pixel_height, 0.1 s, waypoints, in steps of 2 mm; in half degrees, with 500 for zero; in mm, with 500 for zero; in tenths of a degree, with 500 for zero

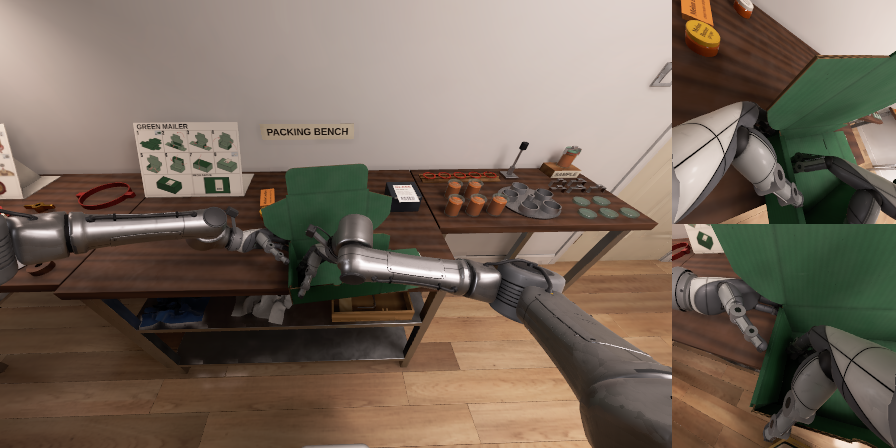R -98 550 397, -56 72 -40, -11 42 90, 104, tips 8 -13 132, 21 116 133, 7 112 135, -10 112 131. L -129 528 479, 88 34 -32, -14 -46 -88, 94, tips 10 3 134, 25 -105 135, 6 -109 135, -11 -110 131. Base. Camera 1384, 0 66 75, 100 0 0

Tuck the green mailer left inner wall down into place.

R299280414498499500500t501504501i502498501m499500501r492505500 L292249429493496503498t500501499i500500500m500502500r500503501 B500500500
